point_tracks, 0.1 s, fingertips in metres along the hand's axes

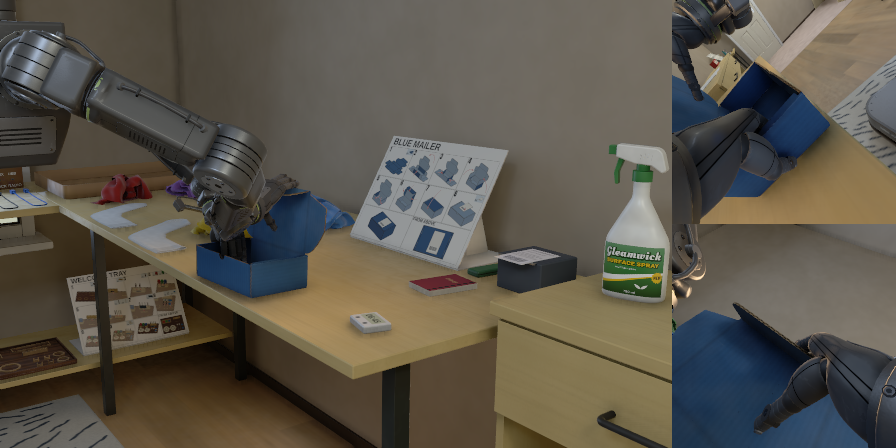R -121 -40 1657, 41 36 84, 25 -93 28, 81, tips 13 -10 103, 18 92 103, 3 89 105, -10 90 102, -24 88 86. L -255 93 1737, 0 98 21, -55 -17 82, 4, tips 13 -31 104, 17 -47 105, 4 -47 104, -10 -45 99, -23 -73 92. Base. Camera 478, 0 -98 -21
0: (251.0, 182.1, 1.557)
1: (272.7, 226.2, 1.644)
2: (285.1, 183.2, 1.671)
3 thumb: (0.013, -0.010, 0.103)
4 index: (0.018, 0.092, 0.103)
5 middle: (0.003, 0.089, 0.105)
6 ring: (-0.010, 0.090, 0.102)
7 little: (-0.024, 0.088, 0.086)
10: (220.7, 211.9, 1.712)
11: (220.1, 262.8, 1.747)
12: (224.7, 265.1, 1.727)
13 thumb: (0.013, -0.031, 0.104)
14 index: (0.017, -0.047, 0.105)
15 middle: (0.004, -0.047, 0.104)
16 ring: (-0.010, -0.045, 0.099)
17 little: (-0.023, -0.073, 0.092)
base: (0.000, 0.000, 0.000)

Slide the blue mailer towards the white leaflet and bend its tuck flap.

0: (250.6, 182.5, 1.558)
1: (272.1, 226.4, 1.645)
2: (284.6, 183.4, 1.672)
3 thumb: (0.012, -0.010, 0.103)
4 index: (0.018, 0.088, 0.105)
5 middle: (0.004, 0.089, 0.105)
7 little: (-0.023, 0.088, 0.085)
10: (220.1, 211.8, 1.712)
11: (219.9, 262.9, 1.746)
12: (223.7, 264.8, 1.729)
13 thumb: (0.014, -0.055, 0.093)
14 index: (0.016, -0.030, 0.096)
15 middle: (0.004, -0.044, 0.103)
16 ring: (-0.009, -0.040, 0.097)
17 little: (-0.023, -0.073, 0.093)
base: (0.006, -0.005, 0.010)
